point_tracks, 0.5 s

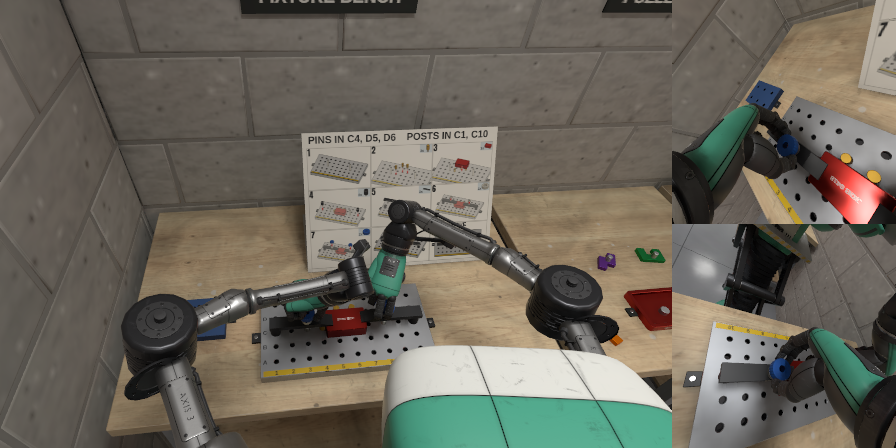R 113 184 939, -4 69 72, -36 66 -66, 29, tips 15 24 124, 24 68 125, 6 68 125, -10 41 64, -21 39 58. L -65 195 919, -4 70 71, 94 27 -22, 29, tips 15 -24 124, 23 -68 125, 7 -68 125, -10 -41 63, -21 -39 57. Base. Camera 888, 4 -70 -71
0: (392.9, 272.3, 0.852)
1: (388.6, 296.4, 0.955)
2: (382.4, 313.6, 0.923)
3: (0.015, 0.024, 0.124)
4: (0.024, 0.068, 0.125)
5: (0.006, 0.068, 0.125)
6: (-0.010, 0.041, 0.064)
7: (-0.021, 0.039, 0.058)
10: (304.8, 278.8, 0.833)
11: (315.9, 315.6, 0.913)
12: (295.2, 308.4, 0.924)
13: (0.015, -0.024, 0.124)
14: (0.023, -0.068, 0.125)
15: (0.007, -0.068, 0.125)
16: (-0.010, -0.041, 0.063)
17: (-0.021, -0.039, 0.057)
base: (0.000, 0.000, 0.000)

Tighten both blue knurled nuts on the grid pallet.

0: (393.5, 271.4, 0.852)
1: (393.5, 302.4, 0.942)
2: (379.0, 304.6, 0.936)
3: (0.016, 0.039, 0.120)
4: (0.023, 0.060, 0.123)
5: (0.006, 0.061, 0.123)
6: (-0.010, 0.041, 0.060)
7: (-0.021, 0.040, 0.054)
10: (304.6, 278.6, 0.833)
11: (306.8, 318.4, 0.906)
12: (304.3, 305.3, 0.930)
13: (0.016, -0.038, 0.121)
14: (0.023, -0.060, 0.123)
15: (0.006, -0.062, 0.123)
16: (-0.010, -0.041, 0.059)
17: (-0.021, -0.039, 0.053)
